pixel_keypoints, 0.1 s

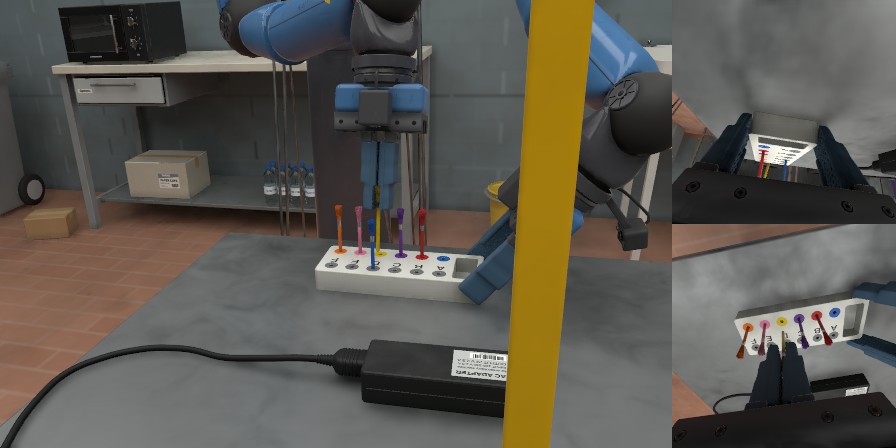R 47 -28 668, -3 99 12, 96 6 -27, 7. L 154 51 649, -58 68 45, -28 36 -89, 70. Camera 312, -5 -93 -36

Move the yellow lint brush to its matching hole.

R546302502532465500550466503 L723454500638593510643548491
